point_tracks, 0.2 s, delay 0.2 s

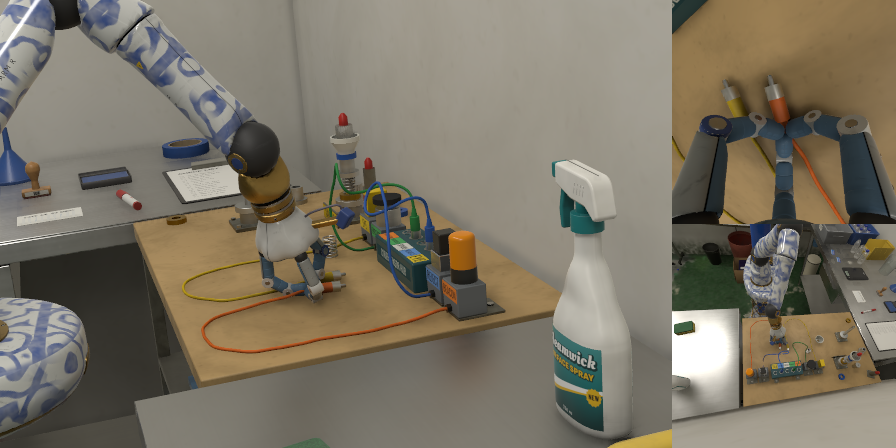R -39 103 1590, 29 81 51, -54 58 -61, 1, tips 0 -9 129, 10 5 130, -5 3 128. Base. Camera 535, -9 -96 -28
0: (282.4, 227.2, 1.528)
1: (312.5, 289.1, 1.596)
2: (304.7, 297.9, 1.583)
3: (0.000, -0.009, 0.129)
4: (0.010, 0.005, 0.130)
5: (-0.005, 0.003, 0.128)
base: (0.000, 0.000, 0.000)

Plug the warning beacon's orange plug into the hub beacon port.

0: (282.4, 225.2, 1.527)
1: (313.2, 286.2, 1.597)
2: (303.7, 296.9, 1.581)
3: (0.000, 0.005, 0.120)
4: (-0.012, -0.007, 0.112)
5: (0.012, -0.007, 0.113)
